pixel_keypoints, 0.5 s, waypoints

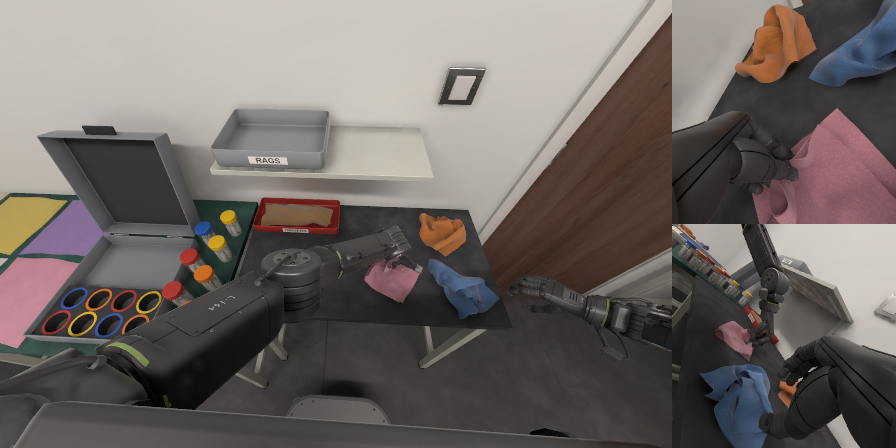R 460 189 620, -39 31 87, -69 -72 -6, 40, tips 13 13 105, 17 66 105, 3 66 105, -11 66 102, -23 68 92. L 182 129 778, -9 73 68, -53 54 -66, 0, tips 13 -37 105, 19 -47 107, 2 -40 105, -10 -38 102, -23 -39 92. Base. Camera 709, 0 -63 -78

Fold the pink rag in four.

R741607500688621500675600500t500500500i500500500m500500500r500500500l500500500 L567520496557561501560551507t500506499i499502498m502492500r500492499l500492500 B500500500
